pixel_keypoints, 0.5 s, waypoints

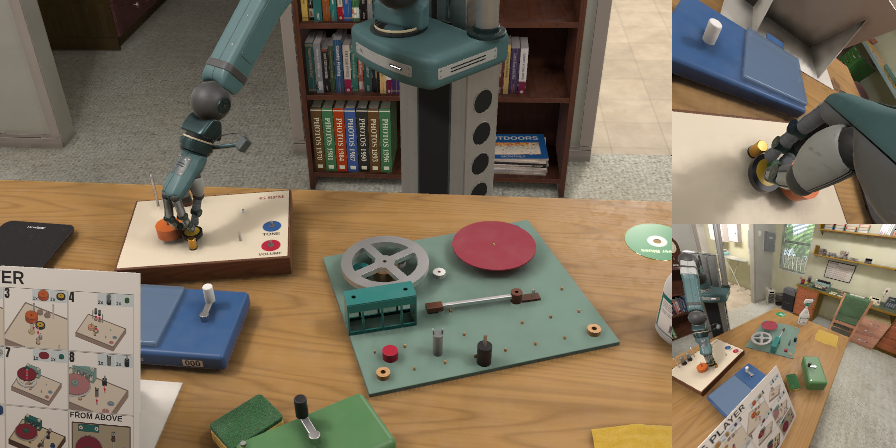R -282 -3 1504, 7 82 57, -64 47 -61, 3, tips 14 36 124, 24 53 126, 6 56 126. Base. Camera 924, -6 -82 -57

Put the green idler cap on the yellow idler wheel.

R344421503359496502352503504t500509497i499498499m500494497 B500500500
